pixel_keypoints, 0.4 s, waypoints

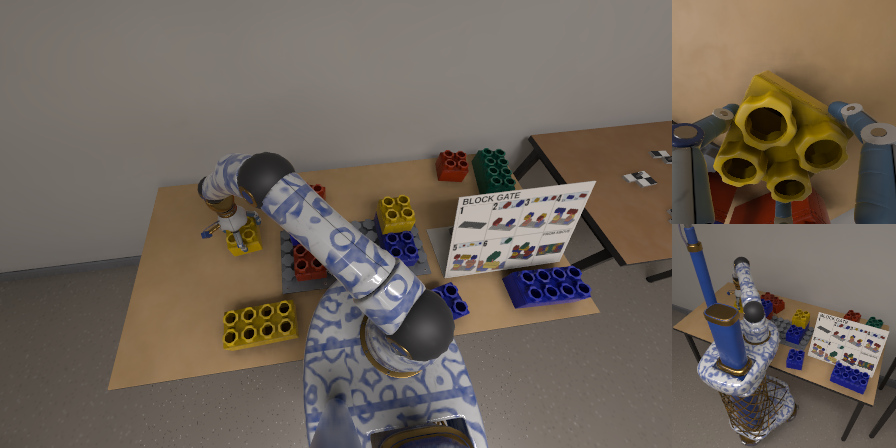R -324 33 902, 0 50 87, -29 -83 47, 109, tips 0 -60 147, 55 31 147, -56 31 147. Base. Head -8 60. Camera 859, 0 -50 -87

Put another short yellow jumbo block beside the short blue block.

R403471337417529356413481358t500512500i482491501m518490501
